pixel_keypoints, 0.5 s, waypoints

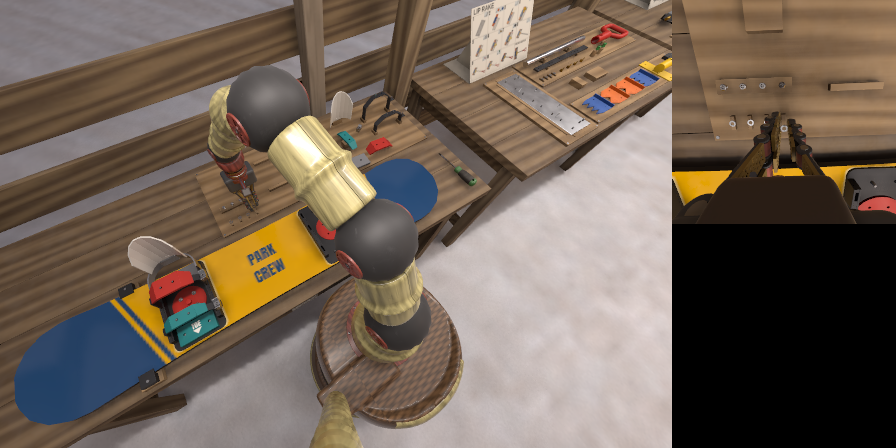R -301 -76 965, -1 47 88, 85 -46 25, 10. Base. Camera 867, 1 -48 -88

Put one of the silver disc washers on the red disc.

R430437441435471449440466447 B500500500
